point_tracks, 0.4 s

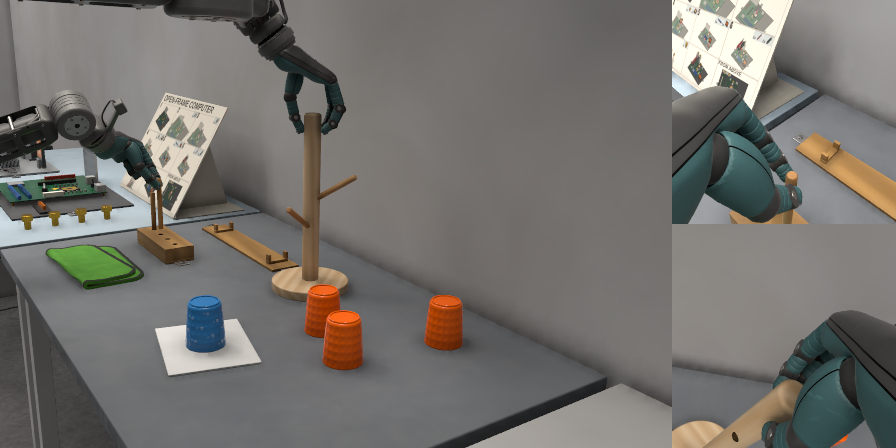R -41 -168 1204, -2 96 28, 99 -3 16, 25, tips 15 27 124, 21 67 125, 4 67 125, -12 65 121. L -370 -86 1446, 56 79 26, 5 28 -96, 0, tips 15 -37 124, 16 -57 125, 6 -45 64, -10 -42 57. Base. Camera 1262, 2 -96 -27
0: (311.8, 52.8, 1.171)
1: (298.2, 124.8, 1.201)
2: (324.4, 124.6, 1.208)
3: (0.015, 0.027, 0.124)
4: (0.021, 0.067, 0.125)
5: (0.004, 0.067, 0.125)
6: (-0.012, 0.065, 0.121)
10: (118.0, 133.5, 1.415)
11: (154.2, 182.5, 1.437)
12: (156.1, 180.3, 1.456)
13: (0.015, -0.037, 0.124)
14: (0.016, -0.057, 0.125)
15: (0.006, -0.045, 0.064)
16: (-0.010, -0.042, 0.057)
base: (0.000, 0.000, 0.000)

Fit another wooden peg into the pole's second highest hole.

0: (311.9, 52.2, 1.171)
1: (304.1, 124.5, 1.199)
2: (318.7, 123.8, 1.210)
3: (0.018, 0.054, 0.114)
4: (0.020, 0.048, 0.119)
5: (0.004, 0.058, 0.122)
6: (-0.012, 0.062, 0.121)
10: (126.3, 114.3, 1.360)
11: (164.4, 165.2, 1.382)
12: (168.4, 161.6, 1.399)
13: (0.016, -0.044, 0.122)
14: (0.017, -0.050, 0.123)
